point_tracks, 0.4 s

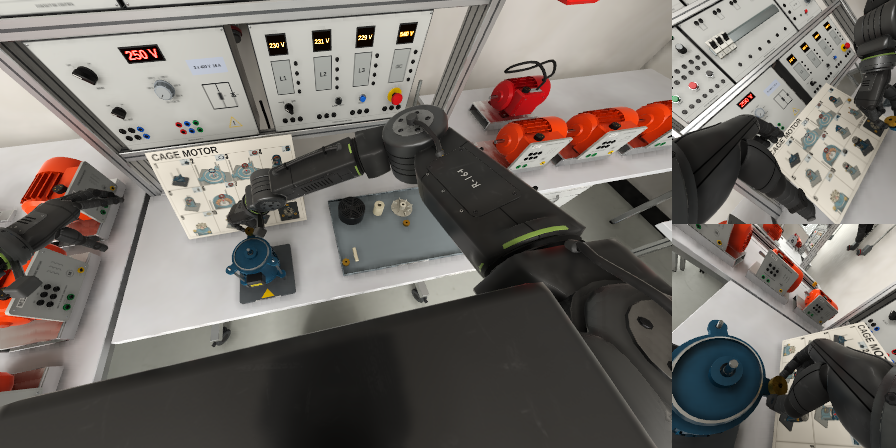R -238 17 615, 0 50 87, -99 -12 7, 14, tips 14 21 105, 12 58 105, 5 38 58, -8 35 52, -18 34 47. L -449 -2 443, 9 10 99, -21 98 -8, 81, tips 13 10 103, 18 -89 104, 3 -90 105, -11 -90 102, -24 -88 86. Base. Camera 720, 0 -50 -87
0: (231.0, 204.1, 0.511)
1: (254.5, 229.9, 0.614)
2: (242.4, 228.3, 0.616)
3: (0.014, 0.021, 0.105)
4: (0.012, 0.058, 0.105)
5: (0.005, 0.038, 0.058)
6: (-0.008, 0.035, 0.052)
7: (-0.018, 0.034, 0.047)
10: (16.6, 213.1, 0.324)
11: (100.3, 247.0, 0.439)
12: (115.0, 197.4, 0.447)
13: (0.013, 0.010, 0.103)
14: (0.018, -0.089, 0.104)
15: (0.003, -0.090, 0.105)
16: (-0.011, -0.090, 0.102)
17: (-0.024, -0.088, 0.086)
base: (0.000, 0.000, 0.000)

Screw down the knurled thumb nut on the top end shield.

0: (230.9, 204.1, 0.511)
1: (253.1, 229.7, 0.614)
2: (243.6, 228.5, 0.616)
3: (-0.003, 0.027, 0.104)
4: (0.028, 0.053, 0.105)
10: (16.6, 213.1, 0.324)
11: (100.4, 247.0, 0.439)
12: (115.0, 197.4, 0.447)
